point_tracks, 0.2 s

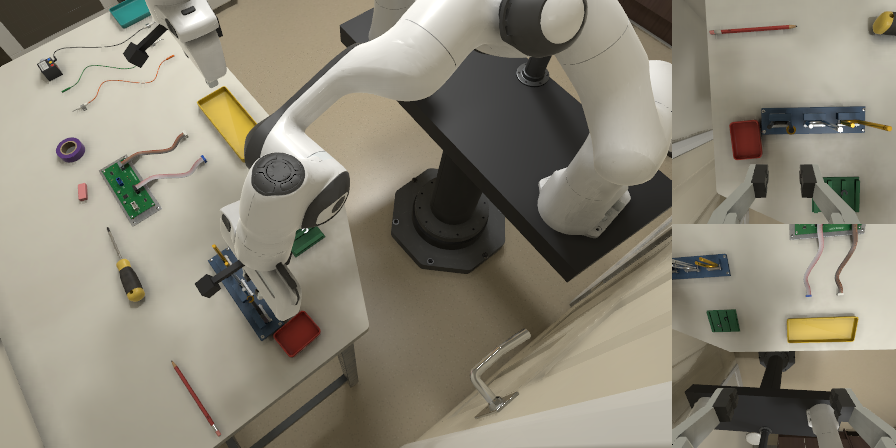R -244 -286 843, 4 51 86, -55 -71 44, 80. L -141 103 826, -24 60 76, -58 -72 39, 27. Camera 935, -6 -44 -90
0: (176.1, 2.1, 0.739)
1: (210.7, 79.1, 0.821)
2: (187.0, 47.9, 0.865)
10: (262.6, 242.9, 0.734)
11: (247.7, 271.8, 0.835)
12: (261.4, 292.2, 0.817)

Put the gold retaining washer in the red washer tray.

0: (176.0, 2.3, 0.740)
1: (210.6, 79.3, 0.821)
2: (187.0, 48.1, 0.865)
10: (259.3, 248.9, 0.757)
11: (244.9, 276.9, 0.857)
12: (258.4, 296.7, 0.839)
